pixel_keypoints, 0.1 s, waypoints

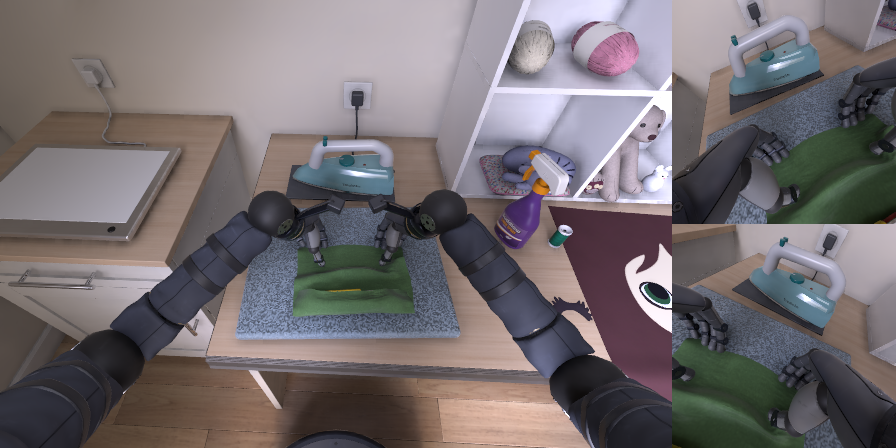R 102 61 708, -29 76 59, 0 -61 79, 39, tips 15 20 124, 21 73 126, 4 74 125, -12 75 121, -27 76 109. L -32 62 706, 29 75 59, 0 61 -79, 40, tips 15 -19 124, 21 -74 125, 4 -74 125, -12 -77 121, -27 -77 110. Base. Head 0 50. Camera 1368, 0 -64 -77

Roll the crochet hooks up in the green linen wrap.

R566475505546555492543527503t500498500i500503500m500503500r499503501l500503500 L466476504484558491485528502t500502500i500498500m500497500r500497501l500498500 B500500500 E500499
